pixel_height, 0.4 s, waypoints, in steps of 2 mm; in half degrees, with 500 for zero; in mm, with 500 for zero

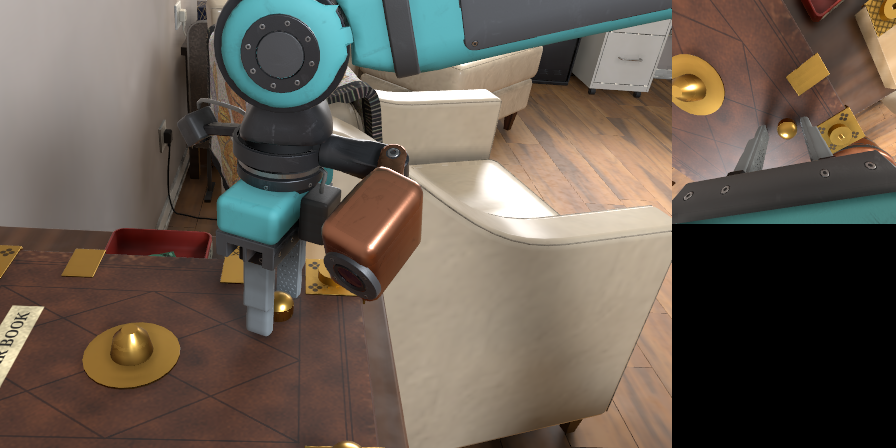R -24 338 423, 0 100 0, 36 0 93, 45. Camera 1184, 4 52 85, 100 -8 0

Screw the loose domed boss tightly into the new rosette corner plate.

R275300422500500500460
